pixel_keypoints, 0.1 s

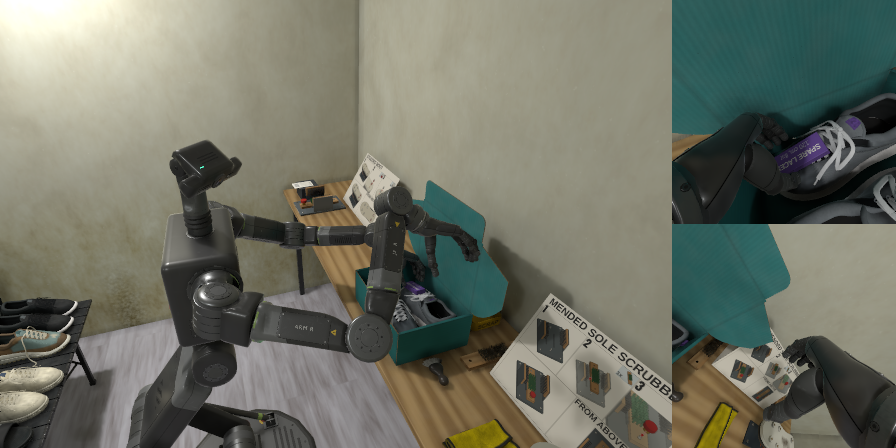R 286 98 960, 33 93 13, 91 -35 23, 82, tips 15 -2 125, 21 95 125, 4 95 125, -12 96 121, -28 95 107. L 279 205 1418, 20 97 13, -94 23 -24, 52, tips 15 -13 125, 21 -80 126, 4 -80 125, -12 -80 122, -28 -82 109. Base. Camera 1762, -2 -88 -48

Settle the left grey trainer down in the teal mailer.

R600490500596570499632545501t500500500m500500500r500500500l500502500 L569534499565586498585577500t500500500i500500500m500500500r500498500l500498500 B500500500
